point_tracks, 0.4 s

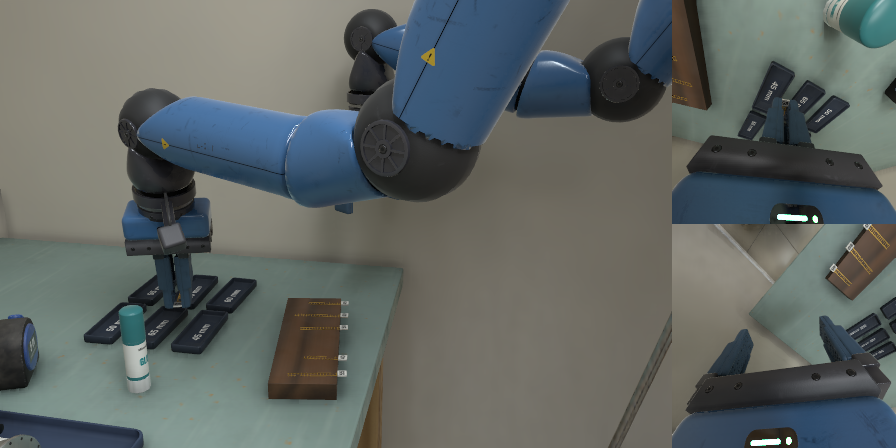R 49 -40 943, 0 95 32, -73 22 -65, 94. L -196 87 800, -2 87 50, -99 4 -10, 9. Camera 401, 0 -95 -32
0: (369.8, 113.6, 0.906)
1: (394.9, 188.7, 0.980)
2: (340.4, 203.6, 0.907)
10: (165.9, 208.0, 0.740)
11: (164.9, 293.5, 0.798)
12: (188.8, 292.3, 0.801)

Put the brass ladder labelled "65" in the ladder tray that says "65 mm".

10: (132.4, 215.5, 0.748)
11: (140.7, 298.3, 0.810)
12: (160.6, 299.7, 0.806)
